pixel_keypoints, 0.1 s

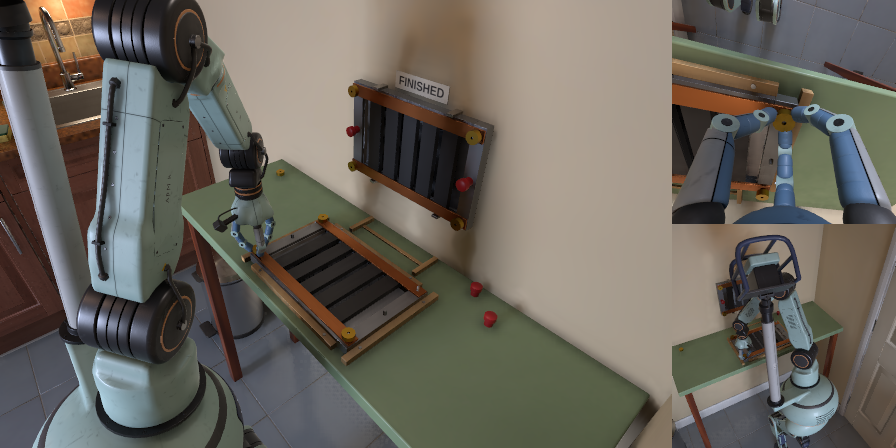R -184 54 998, 2 80 60, -38 -55 75, 20, tips 0 -18 146, 16 9 146, -15 10 146. Base. Camera 677, -2 -80 -59

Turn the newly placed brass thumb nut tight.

R415469500421537504423527495t500518490i477488486m519484487 B500500500
